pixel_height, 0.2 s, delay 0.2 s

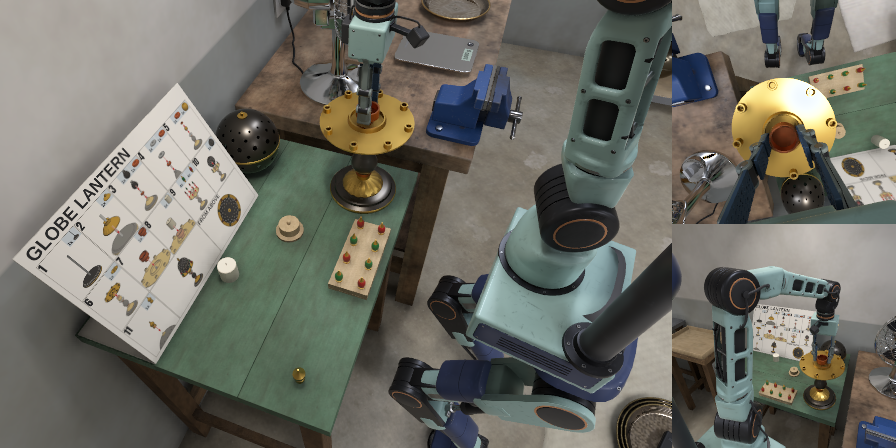R 59 559 719, -1 100 0, -30 0 -95, 45. Camera 799, 0 79 61, 100 0 0

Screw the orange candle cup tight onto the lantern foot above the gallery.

R367104240500500500511
